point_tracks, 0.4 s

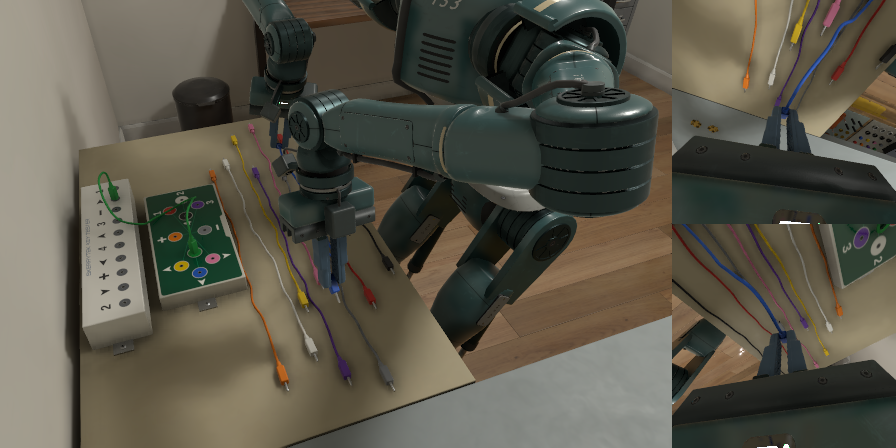R -103 -153 998, -15 62 77, -99 -8 -13, 10. L -6 67 717, 5 89 45, 89 -25 39, 10. Base. Camera 634, -1 -77 -64
0: (283.7, 86.4, 0.906)
1: (286.8, 140.3, 1.000)
2: (270.5, 138.6, 0.997)
10: (325.2, 190.1, 0.663)
11: (340.6, 270.4, 0.723)
12: (320.4, 276.9, 0.711)
base: (0.000, 0.000, 0.000)

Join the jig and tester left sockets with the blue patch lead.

0: (265.0, 73.4, 0.872)
1: (264.7, 140.4, 0.944)
2: (253.3, 138.1, 0.944)
10: (275.9, 171.2, 0.627)
11: (281.9, 244.6, 0.710)
12: (268.0, 249.3, 0.701)
